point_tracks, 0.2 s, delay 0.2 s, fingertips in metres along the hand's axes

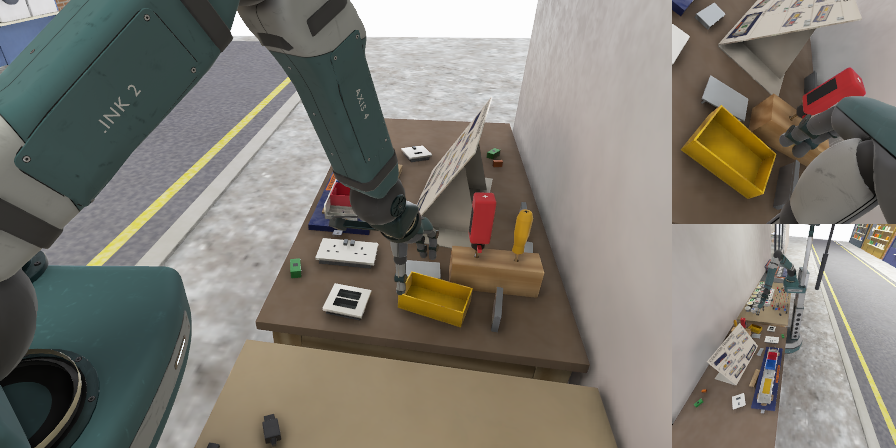R 141 80 804, 16 85 50, 56 -50 67, 94, tips 15 -8 124, 24 101 126, 6 101 125. Base. Camera 688, -3 -84 -54
0: (408.5, 209.9, 0.744)
1: (399.4, 287.0, 0.766)
2: (427.5, 250.8, 0.842)
3 thumb: (0.015, -0.008, 0.124)
4 index: (0.024, 0.101, 0.126)
5 middle: (0.006, 0.101, 0.125)
base: (0.000, 0.000, 0.000)

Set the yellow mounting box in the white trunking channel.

0: (412.9, 212.3, 0.771)
1: (405.6, 287.1, 0.791)
2: (430.8, 251.8, 0.869)
5 middle: (0.006, 0.102, 0.125)
